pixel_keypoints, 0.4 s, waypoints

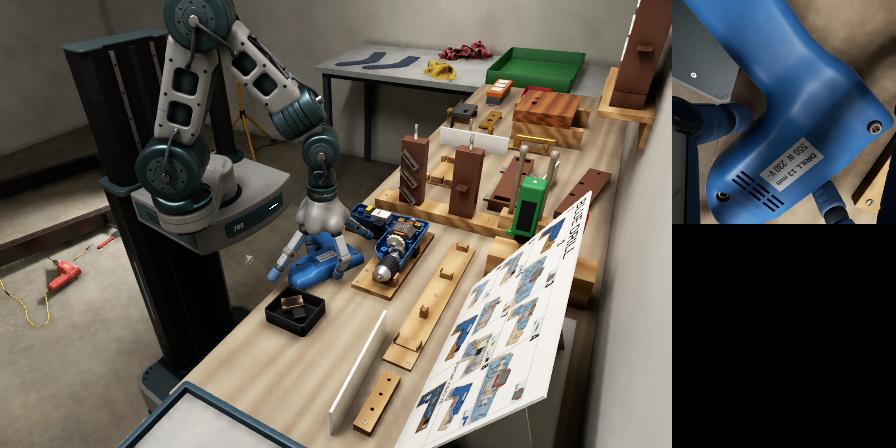R -25 78 976, 1 84 54, 59 43 -69, 76, tips 0 -47 158, 124 0 138, 0 48 158, -124 0 138. Base. Camera 624, -3 -83 -55

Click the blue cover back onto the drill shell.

R486482500478542493497566509t500511498i500500501m500485497r500500500 B500500500
